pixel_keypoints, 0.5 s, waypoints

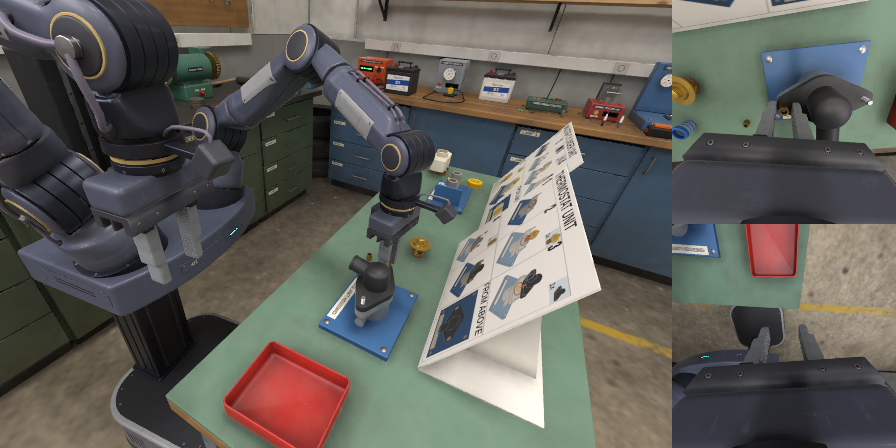R -189 42 378, -6 84 54, -36 48 -80, 40. L 103 73 636, -6 84 54, -64 38 -66, 21. Camera 493, 6 -84 -54

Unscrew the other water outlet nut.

R316411498358533494323573504 L560476500541550528560556473
